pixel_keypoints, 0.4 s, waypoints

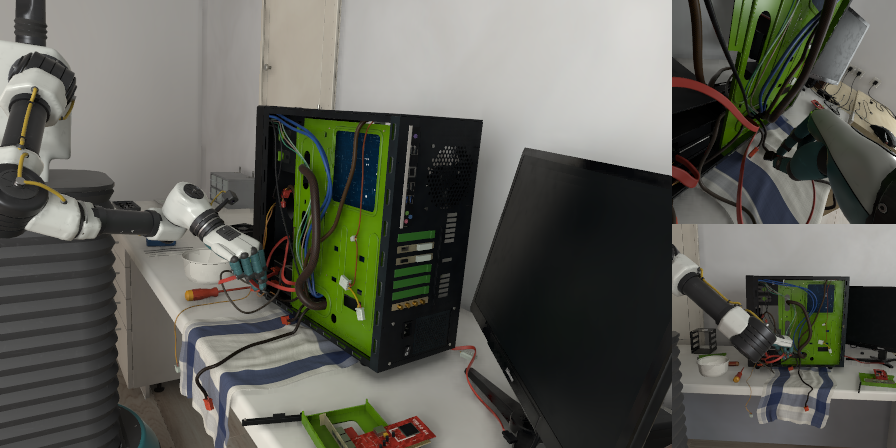R -159 123 1030, 30 92 26, 79 -8 -61, 0, tips 15 39 125, 16 56 126, 7 44 67, -10 41 59, -21 41 54. Camera 1188, 6 -97 -21

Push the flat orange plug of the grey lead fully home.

R377546501410602530415604528t500508498i501493498m500500500r500500500l500500500
